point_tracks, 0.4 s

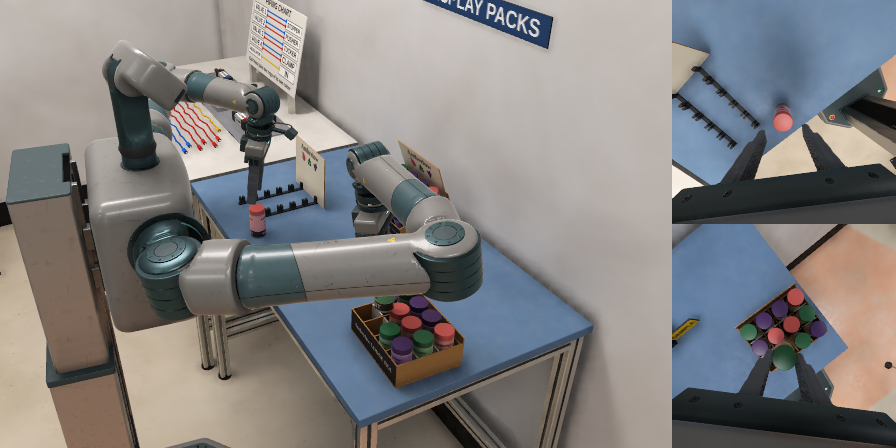R 98 107 1414, 14 86 48, -34 50 -80, 41. L -219 -85 1824, -14 84 53, -9 52 -85, 66. Base. Camera 1025, 0 -85 -53
0: (376.0, 224.7, 1.356)
1: (386.4, 266.3, 1.438)
2: (378.2, 282.9, 1.389)
10: (256.8, 151.5, 1.760)
11: (250.4, 199.4, 1.788)
12: (256.4, 183.8, 1.860)
base: (0.000, 0.000, 0.000)

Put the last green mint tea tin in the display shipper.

0: (370.0, 227.0, 1.349)
1: (379.7, 270.2, 1.428)
2: (372.2, 284.5, 1.385)
10: (256.9, 151.5, 1.761)
11: (250.4, 199.4, 1.788)
12: (256.5, 183.8, 1.861)
